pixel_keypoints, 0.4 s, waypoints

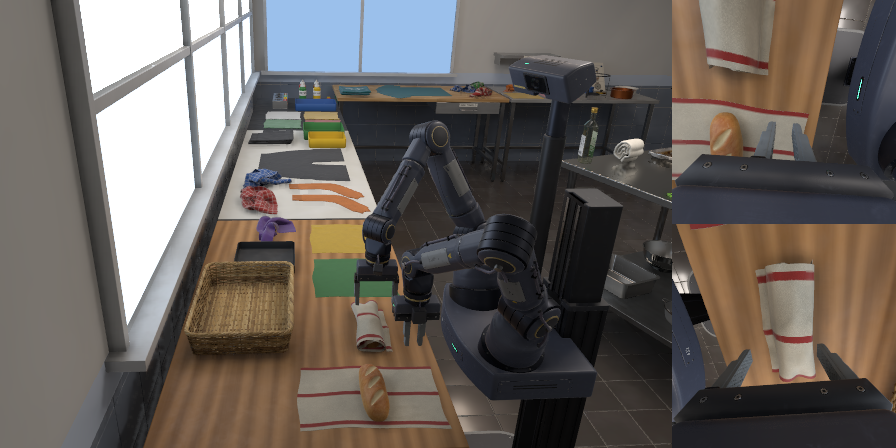R 113 217 1584, -1 92 39, -100 0 -3, 93. L 197 296 1414, -2 92 40, 100 -1 8, 23. Base. Camera 905, 2 -92 -39

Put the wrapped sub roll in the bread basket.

R535562491555618491512618492 L583622477590683479569684478
